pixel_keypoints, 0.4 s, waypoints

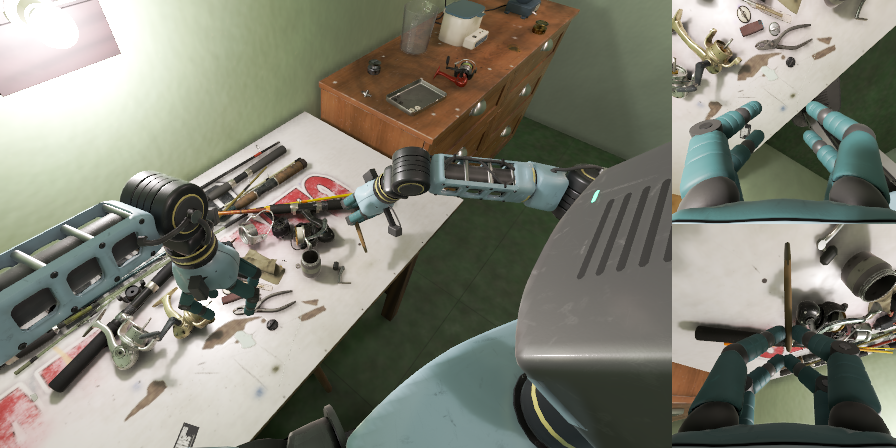R 43 -26 827, -40 29 87, -84 27 -47, 2, tips 19 -5 130, 19 14 131, -19 6 131, -19 -6 131. L -167 120 571, 10 63 77, 99 -11 -3, 45, tips 19 31 131, 19 -31 131, -19 -31 131, -19 31 131. Camera 734, 3 -63 -78

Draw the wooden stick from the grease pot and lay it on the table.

R538448567529492550523495556t500508496i500487494m500488494r500512494 L394614592440665568401664583t500501500i500498500m500498500r500502500
